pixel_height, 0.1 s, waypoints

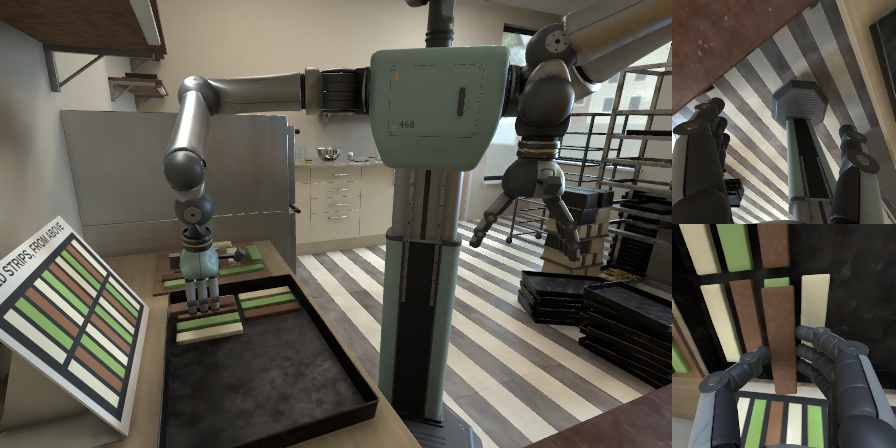R -298 398 732, -6 99 15, 38 17 -91, 28, tips 0 -25 144, 23 22 146, 0 21 146, -23 21 147. L 329 196 587, 0 100 0, -96 0 27, 126, tips 0 76 145, 23 -74 147, 0 -74 147, -23 -74 147. Base. Camera 472, 0 27 96, 100 -2 0

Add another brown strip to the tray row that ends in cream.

R210326052502500501486t500503499i500499500m500498500r500498499 L521243276500500500500 B500500500
